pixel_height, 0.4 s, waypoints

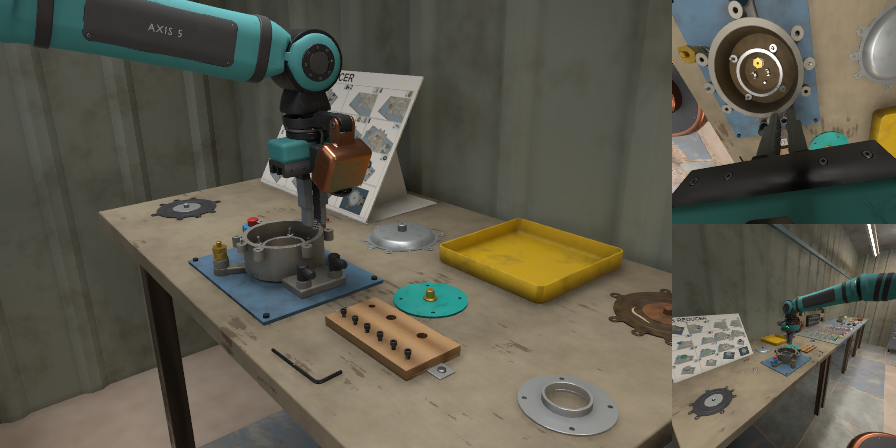R -46 280 820, 0 100 0, 82 0 57, 11. Base. Camera 383, -2 34 94, 100 5 0

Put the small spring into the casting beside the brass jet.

R285231070500500501498 B500500500
